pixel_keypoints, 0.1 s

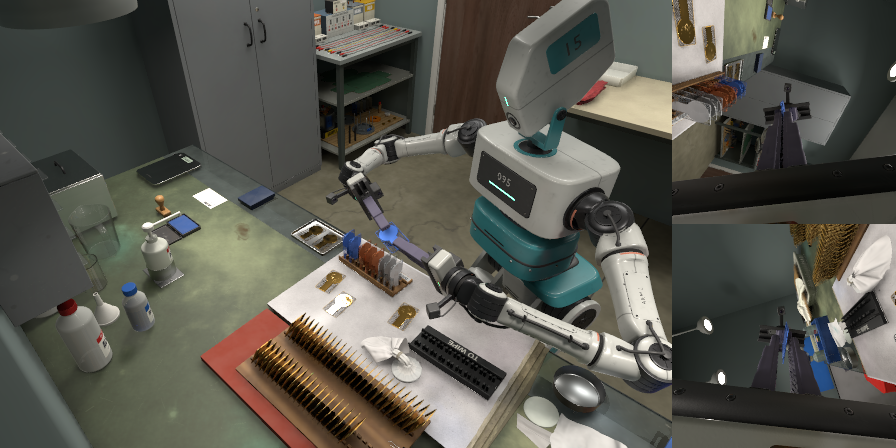R 123 11 1134, 31 60 -74, 41 62 67, 15. L 151 48 1085, -56 -41 72, -41 -62 -67, 1. Base. Camera 942, -3 -80 -60

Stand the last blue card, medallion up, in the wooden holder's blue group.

R531465500547502504550509496 L599565500562526502564531498 B500500500
